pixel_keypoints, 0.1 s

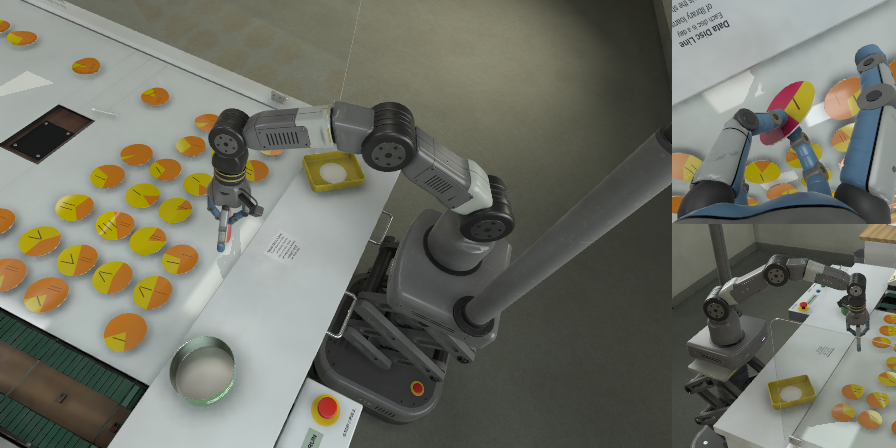R -234 -9 847, -23 65 72, -97 -15 -17, 0, tips 0 -5 122, 78 0 120, 0 6 121, -80 0 121. Camera 803, 17 -56 -81

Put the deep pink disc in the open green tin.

R393429492391499475381496476t500508495i499500501m500492496r496500497
